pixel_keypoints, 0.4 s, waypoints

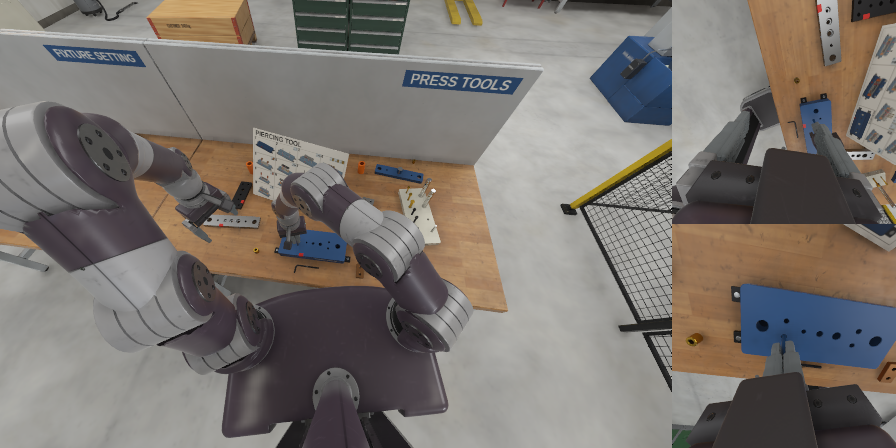R -155 59 868, -1 50 86, 98 -17 10, 6. L -331 -1 636, -1 50 87, 50 -75 43, 94. Base. Camera 863, 0 -50 -86

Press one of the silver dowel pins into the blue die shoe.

R455504528458526525462525524 L361460499 B500500500
